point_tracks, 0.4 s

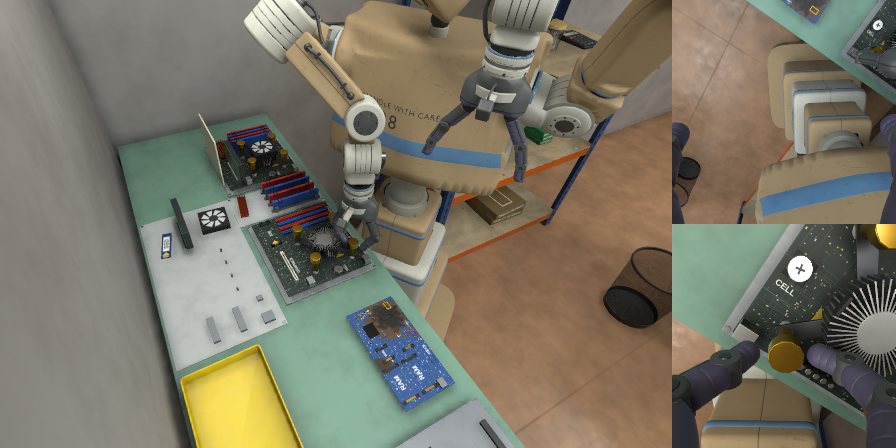R 41 40 887, -3 70 72, -88 -35 31, 32, tips 0 -25 146, 0 24 146. L 221 -103 631, -3 70 71, -89 -34 30, 126, tips 0 75 146, 0 -74 147. Base. Camera 719, 3 -70 -71
0: (356.4, 201.5, 0.801)
1: (363.3, 244.7, 0.879)
2: (342.8, 236.4, 0.895)
3: (0.000, -0.025, 0.146)
4: (0.000, 0.024, 0.146)
10: (495.9, 88.7, 0.546)
11: (428.3, 146.5, 0.652)
12: (518.6, 172.8, 0.609)
13: (0.000, 0.075, 0.146)
14: (0.000, -0.074, 0.147)
base: (0.000, 0.000, 0.000)

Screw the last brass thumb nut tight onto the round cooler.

0: (356.3, 201.5, 0.801)
1: (362.5, 236.9, 0.895)
2: (342.7, 244.4, 0.877)
3: (0.000, -0.024, 0.146)
10: (495.9, 88.6, 0.545)
11: (428.4, 146.4, 0.652)
12: (518.7, 172.6, 0.609)
